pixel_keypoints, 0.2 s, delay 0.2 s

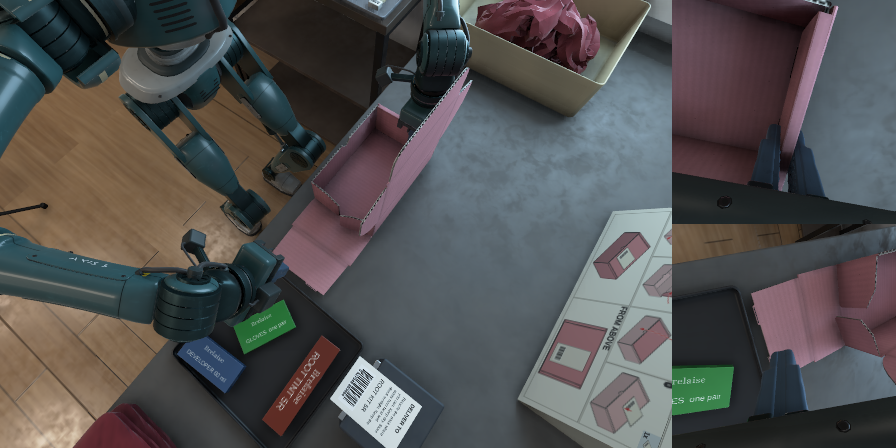R -94 76 572, 32 -6 94, 51 -83 -23, 0. L 165 -183 714, 3 36 93, 59 -76 27, 9. Base. Camera 652, -3 -36 -93

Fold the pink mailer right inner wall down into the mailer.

R402595502441578503448559501 L596297509582360502577369502 B500500500
